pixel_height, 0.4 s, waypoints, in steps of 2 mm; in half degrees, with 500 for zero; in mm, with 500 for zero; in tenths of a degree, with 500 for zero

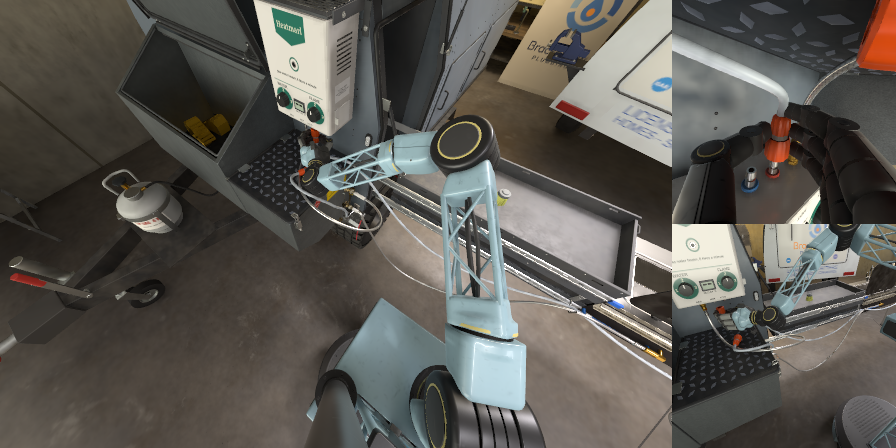R -91 639 803, -8 13 99, -99 11 -10, 18, tips 0 -27 174, 30 7 177, 0 14 178, -30 17 178. Base. Camera 1852, 0 86 51, 100 0 0

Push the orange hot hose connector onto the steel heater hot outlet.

R314136608503505499485t500534484i500483492m500478491r500479492 B500500500
